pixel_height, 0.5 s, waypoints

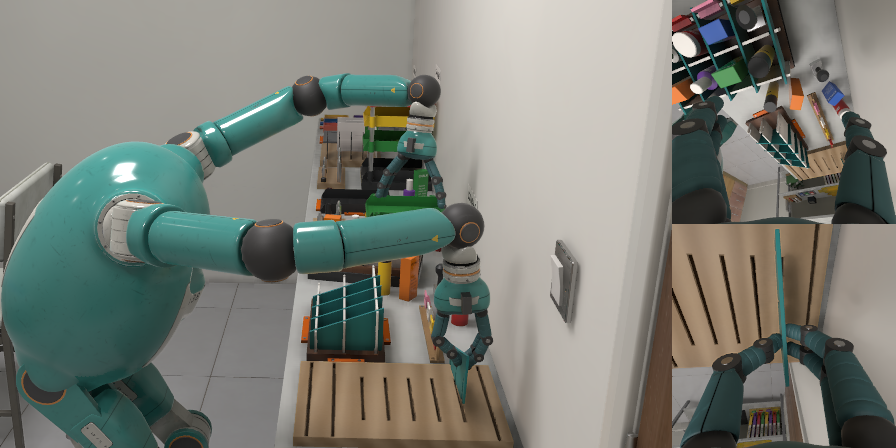R 225 662 1237, 8 100 2, 100 -8 5, 0, tips 0 -8 144, 12 7 146, -12 7 146. L 180 552 1782, -9 98 -15, 86 -1 -51, 126, tips 0 75 145, 12 -74 147, -12 -74 146. Base. Camera 754, 1 33 94, 100 -2 0

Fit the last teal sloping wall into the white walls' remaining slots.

R442305150505461501500t500522488i500483492m500483491 L410195202t500500500i500500500m500500500 B500500500
